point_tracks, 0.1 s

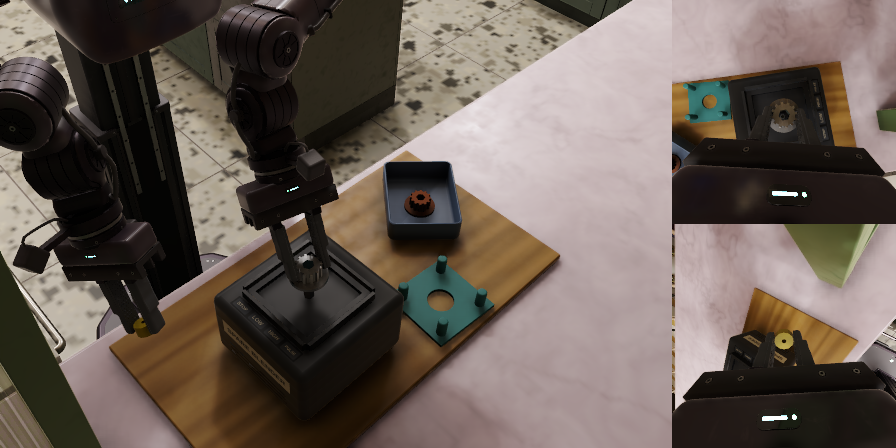R -227 114 849, 28 86 43, -89 6 46, 25. L -36 51 912, 24 91 34, -87 35 -34, 34. Base. Camera 904, 1 -67 -74
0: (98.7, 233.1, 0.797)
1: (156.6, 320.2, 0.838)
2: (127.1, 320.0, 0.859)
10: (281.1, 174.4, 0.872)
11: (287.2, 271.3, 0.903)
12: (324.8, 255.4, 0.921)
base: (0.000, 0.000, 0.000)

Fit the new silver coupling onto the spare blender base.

0: (98.9, 232.9, 0.797)
1: (148.4, 319.9, 0.844)
2: (135.3, 319.9, 0.853)
10: (280.9, 173.7, 0.873)
11: (298.7, 265.6, 0.909)
12: (313.5, 259.3, 0.917)
